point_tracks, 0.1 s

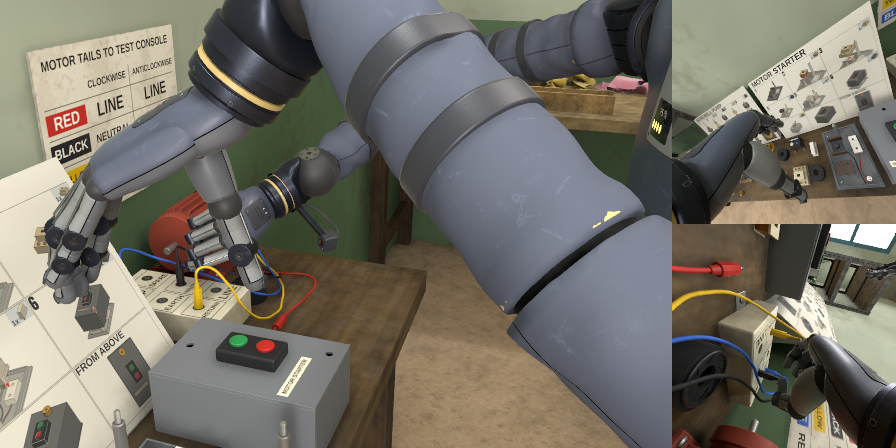R -208 49 924, -89 39 24, -10 35 -93, 8, tips 18 31 106, 18 64 108, 6 43 74, -10 40 66, -22 39 59. L -115 33 451, 0 92 39, 100 2 -3, 96, tips 15 12 123, 21 -106 124, 4 -106 125, -13 -107 122, -28 -104 102. Base. Camera 1275, 1 -92 -39
0: (260.4, 224.4, 0.895)
1: (190.0, 253.6, 0.937)
2: (183.8, 261.6, 0.911)
3: (0.018, 0.031, 0.106)
4: (0.018, 0.064, 0.108)
5: (0.006, 0.043, 0.074)
6: (-0.010, 0.040, 0.066)
7: (-0.022, 0.039, 0.059)
10: (148.6, 97.6, 0.404)
11: (251.4, 273.1, 0.449)
12: (83.6, 270.0, 0.452)
13: (0.015, 0.012, 0.123)
14: (0.021, -0.106, 0.124)
15: (0.004, -0.106, 0.125)
16: (-0.013, -0.107, 0.122)
17: (-0.028, -0.104, 0.102)
base: (0.000, 0.000, 0.000)

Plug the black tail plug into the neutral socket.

0: (271.3, 205.0, 0.875)
1: (202.4, 239.4, 0.921)
2: (195.5, 245.7, 0.896)
3: (0.018, 0.030, 0.106)
4: (0.018, 0.063, 0.108)
5: (0.006, 0.044, 0.074)
7: (-0.021, 0.039, 0.059)
10: (148.6, 97.6, 0.404)
11: (251.4, 273.1, 0.449)
12: (83.5, 270.0, 0.452)
